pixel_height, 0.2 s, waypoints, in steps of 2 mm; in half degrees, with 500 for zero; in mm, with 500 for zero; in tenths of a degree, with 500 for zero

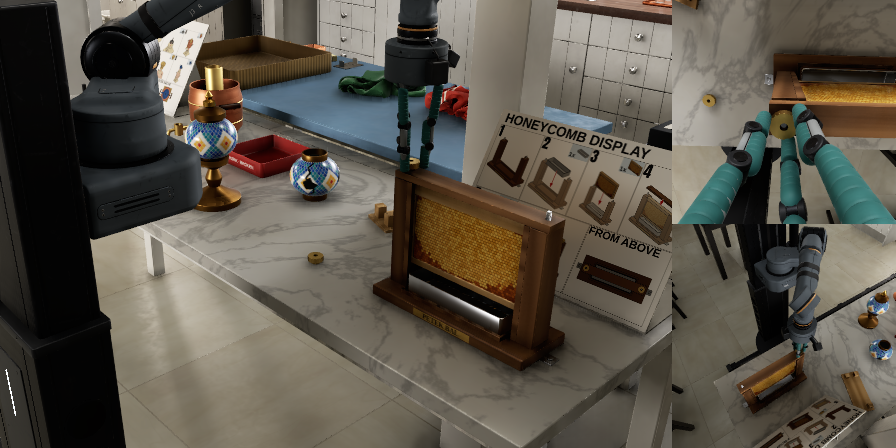R 131 436 1214, 0 100 0, 100 0 -6, 28. Base. Camera 1424, 0 42 91, 100 -1 0

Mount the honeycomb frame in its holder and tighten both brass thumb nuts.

R410159494501552500490 B500500500
